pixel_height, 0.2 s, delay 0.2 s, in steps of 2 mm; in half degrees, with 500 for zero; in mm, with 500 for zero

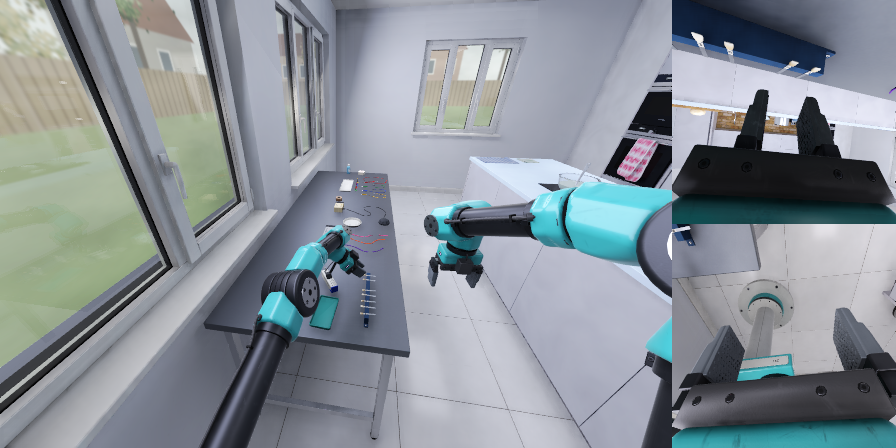R 317 449 497, 0 100 0, 100 0 -6, 94. L 103 655 784, 72 69 5, -7 0 100, 32. Camera 1528, 0 48 88, 100 0 0

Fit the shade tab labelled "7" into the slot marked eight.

R450278540 L360271431500500500500
